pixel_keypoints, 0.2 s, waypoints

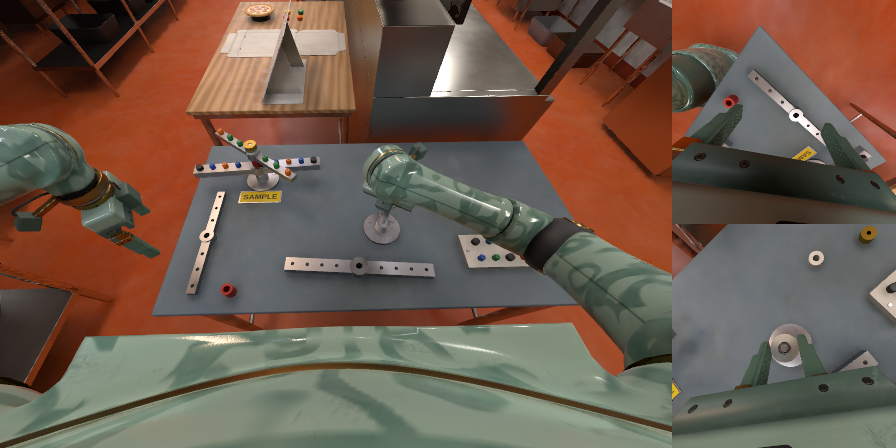R 138 -62 581, 23 9 97, 88 41 -25, 37. L -403 13 493, 2 51 86, -52 -73 44, 110. Base. Camera 617, 0 -51 -86

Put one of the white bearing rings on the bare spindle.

R552452532544462523560473528 L260456500 B500500500
